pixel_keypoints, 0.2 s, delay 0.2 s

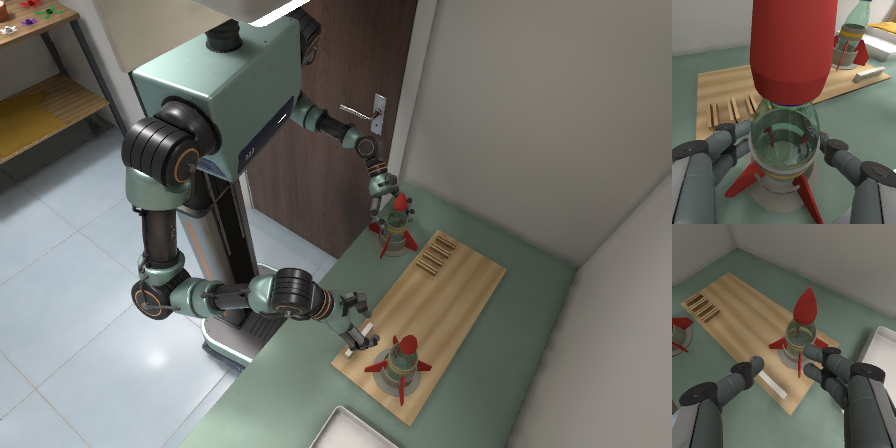R 70 223 902, 64 43 64, 8 79 -61, 42, tips 0 -30 145, 12 29 146, -12 29 147. L 179 -8 1239, 34 94 0, -90 32 -28, 67, tips 0 43 145, 12 -41 147, -12 -42 147. Base. Camera 1060, 3 -62 -79

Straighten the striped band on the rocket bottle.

R495627500529629502533673498t500499500i500499500m500499500 L545439500544503498573487502t500509500i500491500m500492500 B500500500
